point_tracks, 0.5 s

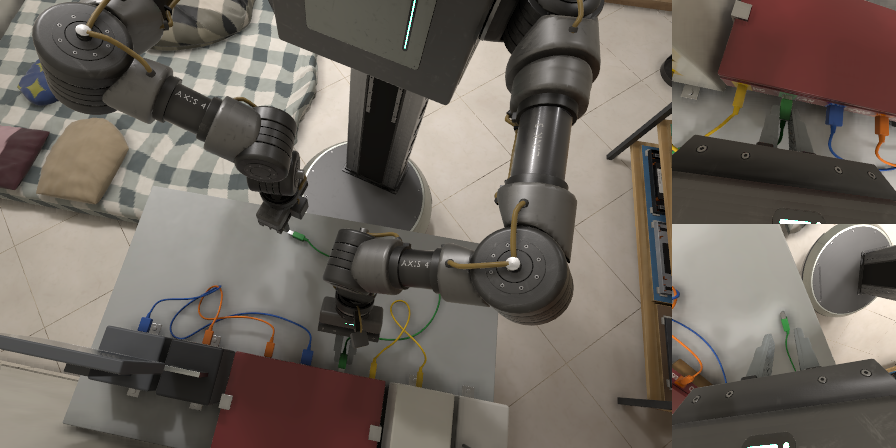R -97 -11 839, 0 35 94, 43 -85 32, 29. L 16 255 792, -12 85 51, -98 -18 7, 14. Base. Camera 885, 0 -35 -94
0: (280.3, 193.4, 0.727)
1: (282.0, 227.9, 0.831)
2: (293.0, 207.9, 0.847)
10: (351.6, 308.1, 0.731)
11: (334.5, 352.6, 0.793)
12: (351.6, 356.0, 0.791)
base: (0.000, 0.000, 0.000)

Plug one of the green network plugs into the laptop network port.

0: (280.1, 193.8, 0.726)
1: (281.9, 228.2, 0.831)
2: (292.9, 208.2, 0.846)
10: (350.4, 314.5, 0.729)
11: (336.8, 360.3, 0.789)
12: (347.0, 362.3, 0.788)
